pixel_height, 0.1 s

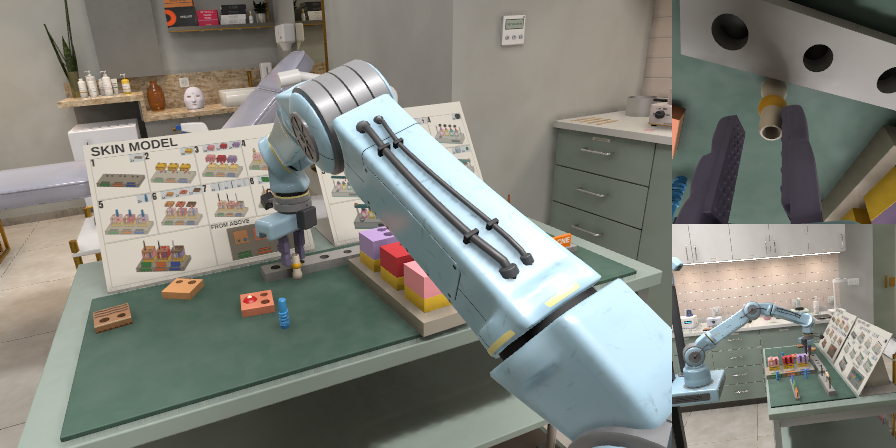R -96 350 811, 0 100 0, 64 0 77, 25. Camera 409, -2 34 94, 100 7 0

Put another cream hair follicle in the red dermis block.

R297252059500500500483
